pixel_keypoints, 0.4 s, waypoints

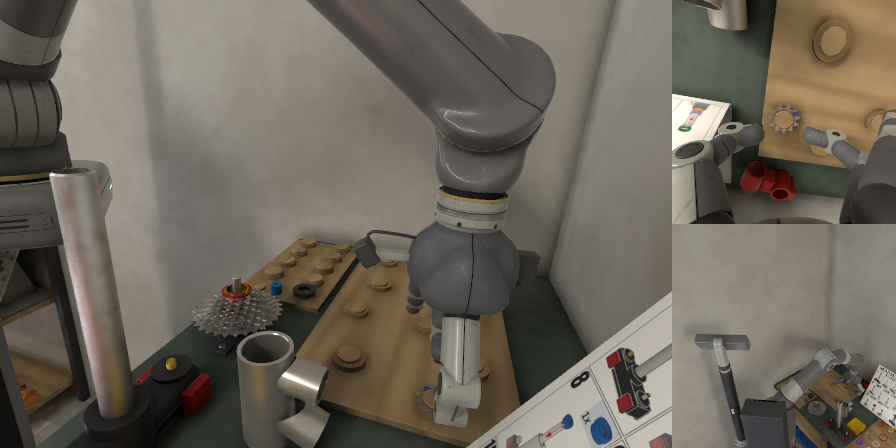R 113 165 384, -4 95 31, 19 -30 93, 48, tips 0 -36 158, 30 124 157, 0 35 160, -30 125 157. Camera 320, 4 -95 -31

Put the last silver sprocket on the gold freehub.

R614614528602799520596724528t500500500i500500500m500500500r500500500
